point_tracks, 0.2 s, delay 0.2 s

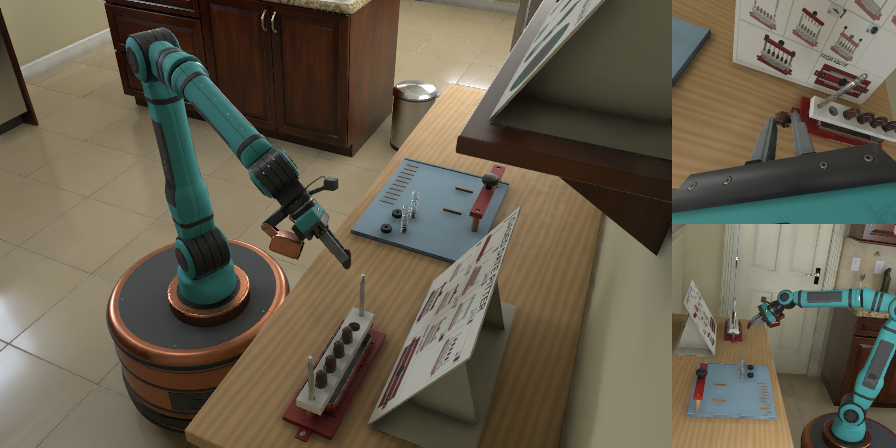R 13 65 1263, 64 76 13, -6 21 -98, 21. Base. Camera 948, 1 -80 -61
0: (304.7, 210.4, 1.248)
1: (341.3, 251.1, 1.283)
2: (340.5, 256.1, 1.243)
base: (0.000, 0.000, 0.000)

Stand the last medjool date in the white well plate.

0: (289.6, 236.8, 1.146)
1: (327.1, 278.9, 1.194)
2: (319.7, 290.3, 1.164)
